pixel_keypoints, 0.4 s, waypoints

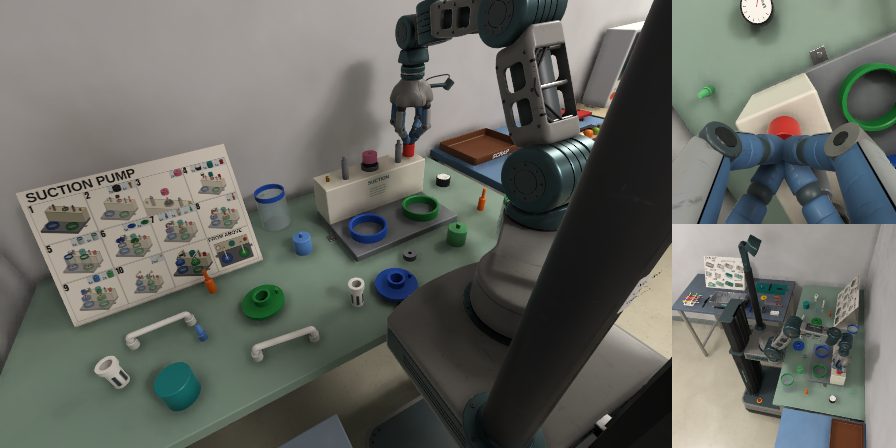R 209 -246 895, 9 80 60, -67 49 -56, 2, tips 0 -11 155, 10 0 155, 0 10 155, -10 0 155. Base. Camera 534, -9 -80 -59

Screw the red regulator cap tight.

R574307504574372495569372511t500511494i482500490m500482490r516500490 B500500500
